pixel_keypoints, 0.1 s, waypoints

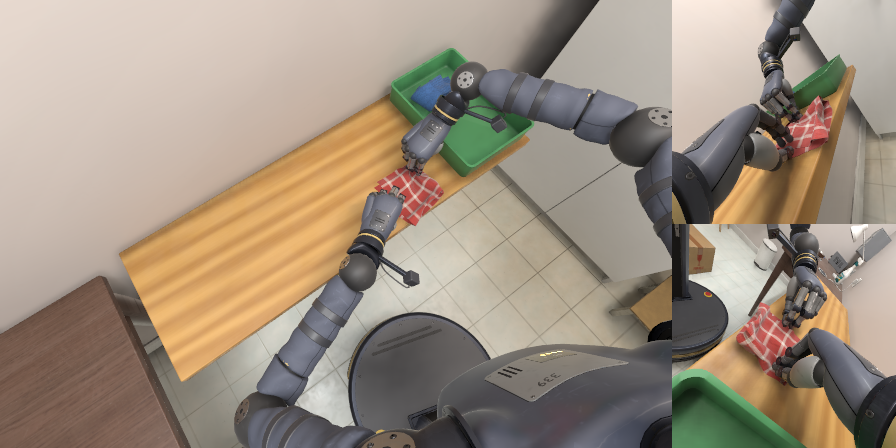R 199 -136 829, -5 40 92, -70 64 -31, 0, tips 16 45 124, 25 49 125, 6 45 125, -10 43 56, -22 42 51. L 135 -46 795, 25 -27 93, -30 89 33, 4, tips 16 -38 123, 24 -57 125, 6 -57 125, -10 -40 66, -21 -39 59. Base. Camera 751, -1 -34 -94

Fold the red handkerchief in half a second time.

R594370501582412501577419501t500513494i497492497m499496496r500500500l501499501 L546482507550472507555454504t499504501i501500500m500500500r500500500l501499500 B500500499
